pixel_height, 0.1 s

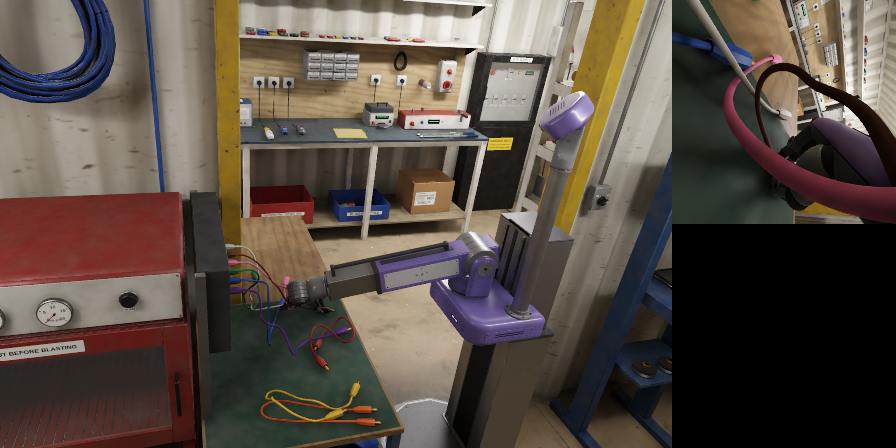R 28 1141 1548, 51 85 14, -6 -13 99, 16, tips 13 31 122, 23 61 123, 6 61 123, -8 29 71, -16 30 61. Base. Camera 1157, 3 45 89, 100 -8 0

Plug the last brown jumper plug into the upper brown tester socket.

R319307016500500500485t505524491i498488497m500490496r500499494l500501496 B500500500
